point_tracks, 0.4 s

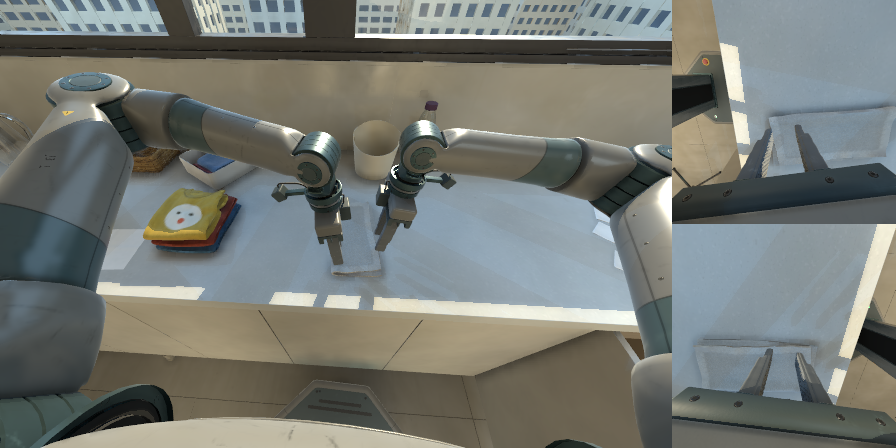R 115 38 581, -13 66 74, -9 73 -67, 42. L 3 68 556, 13 67 73, -7 -73 68, 41. Base. Head 6 48. Camera 522, 0 -67 -74
0: (394.3, 204.1, 0.493)
1: (378.8, 228.7, 0.602)
2: (379.7, 247.2, 0.560)
10: (328.6, 217.3, 0.468)
11: (335.2, 241.0, 0.576)
12: (337.0, 260.9, 0.535)
base: (0.000, 0.000, 0.000)
head: (0.100, 0.829)

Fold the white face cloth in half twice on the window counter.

0: (390.5, 216.8, 0.478)
1: (374.1, 239.7, 0.587)
2: (376.9, 259.7, 0.546)
10: (327.7, 219.4, 0.473)
11: (335.7, 242.4, 0.582)
12: (335.7, 262.3, 0.541)
